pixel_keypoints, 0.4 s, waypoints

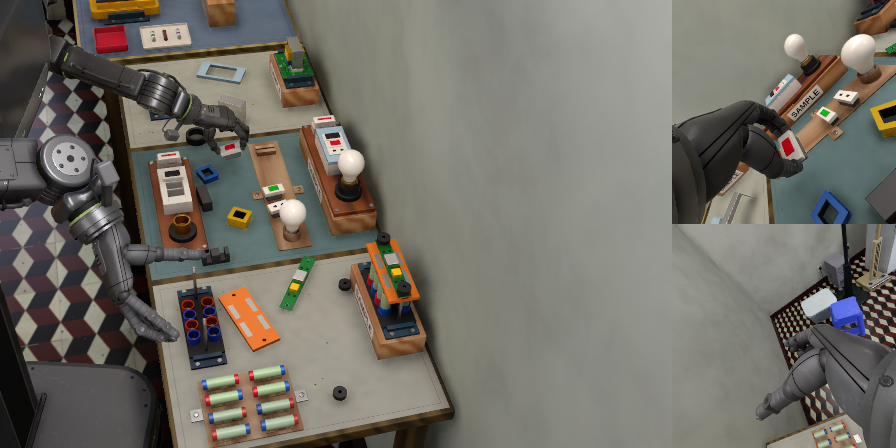R -181 82 1041, 89 33 31, -23 92 -31, 81, tips 13 -10 103, 18 89 104, 3 90 105, -11 90 102, -24 88 86. L -225 -165 1880, 19 62 76, -96 26 3, 38, tips 13 -13 105, 20 -64 105, 6 -64 105, -8 -35 48, -18 -34 43. Base. Camera 1339, 6 -70 -71

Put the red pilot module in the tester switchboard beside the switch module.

R247555500 L339341481336410478357404482t502473493i499514497m499513496r499499499l500499499 B500500500
